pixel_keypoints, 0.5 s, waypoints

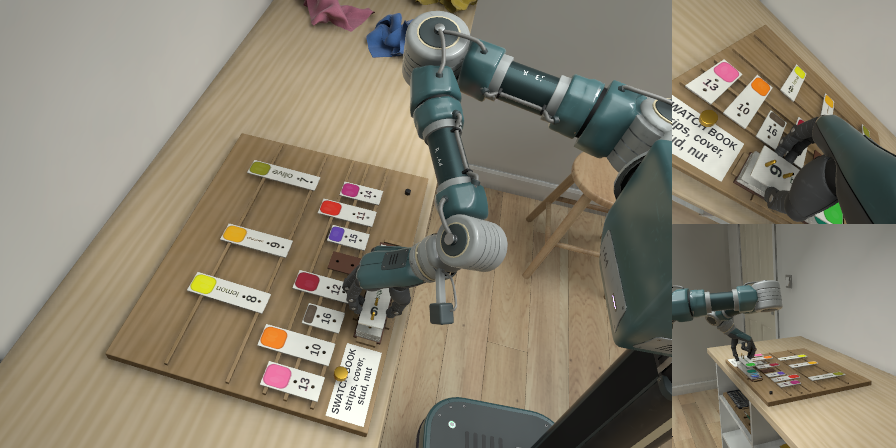R 62 133 880, -6 62 78, -96 -25 12, 35, tips 16 21 124, 24 71 126, 6 71 125, -10 43 55, -22 42 51. Base. Camera 815, 7 -65 -75

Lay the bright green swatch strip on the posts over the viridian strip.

R546567512548634512525624510t501518496i499490498m499493498r500500500l500500500
